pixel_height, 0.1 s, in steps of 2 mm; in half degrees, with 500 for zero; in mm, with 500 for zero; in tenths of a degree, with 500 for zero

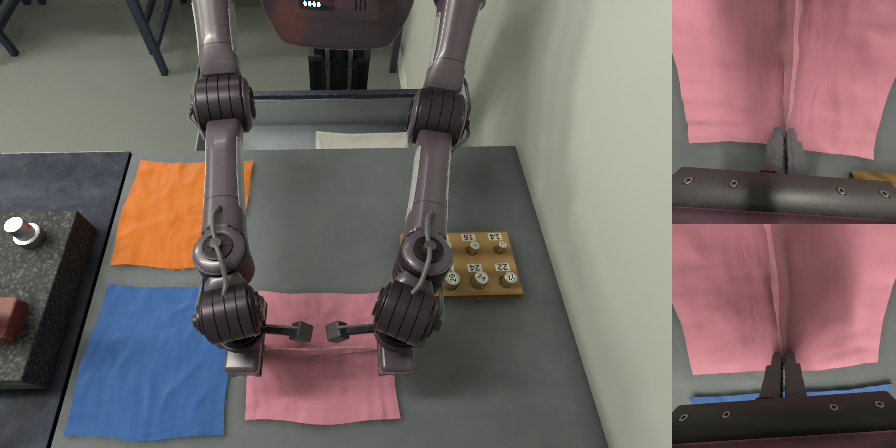R -129 712 154, 0 100 0, 0 0 -100, 2. L 90 712 155, 0 100 0, -1 0 100, 2. Base. Camera 1626, 1 87 49, 100 -1 0

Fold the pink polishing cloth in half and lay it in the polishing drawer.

R256349459500500500499 L386348459500500500498 B500500500
